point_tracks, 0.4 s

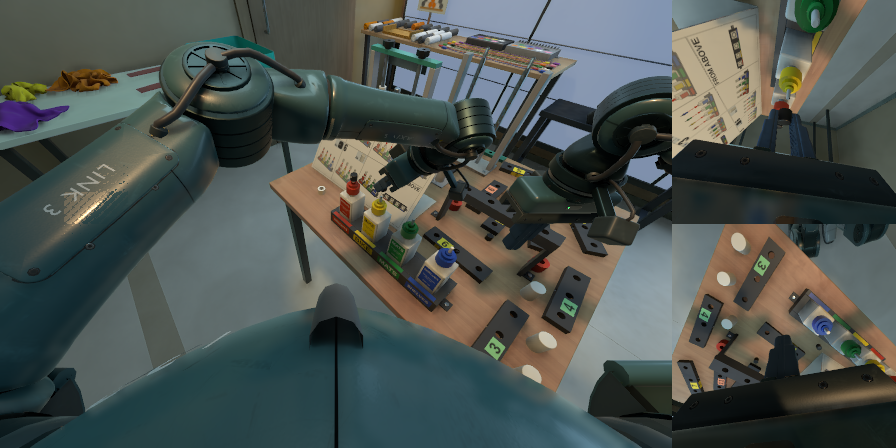R 298 29 390, -1 64 77, -100 0 -1, 0. L 105 -88 509, -36 20 91, -77 50 -41, 17. Base. Head 0 50. Camera 547, 0 -64 -77
0: (568.6, 185.7, 0.297)
1: (518.4, 240.1, 0.390)
2: (506.6, 240.1, 0.389)
10: (420.5, 157.8, 0.400)
11: (376.8, 186.4, 0.502)
12: (388.4, 179.2, 0.517)
base: (0.000, 0.000, 0.000)
head: (0.001, 0.873)

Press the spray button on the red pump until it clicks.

0: (568.5, 185.7, 0.297)
1: (518.4, 240.1, 0.390)
2: (506.6, 240.1, 0.390)
10: (417.7, 168.6, 0.417)
11: (378.0, 192.7, 0.522)
12: (383.9, 188.9, 0.530)
head: (0.001, 0.872)
